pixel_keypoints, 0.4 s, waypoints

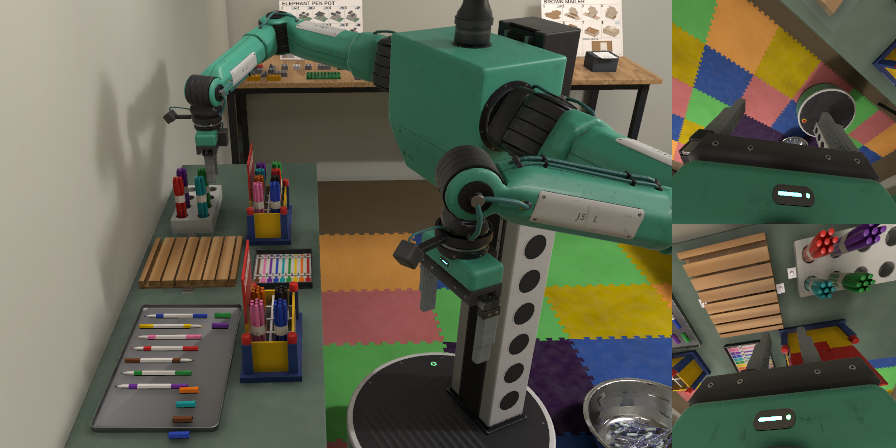R -304 -123 1602, 0 88 47, -4 -47 88, 38. L 154 134 859, 0 88 48, -44 -43 79, 110. Base. Camera 850, 0 -88 -48

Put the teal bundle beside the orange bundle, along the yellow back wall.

R358352543361425543364411541 L624535501 B500500500
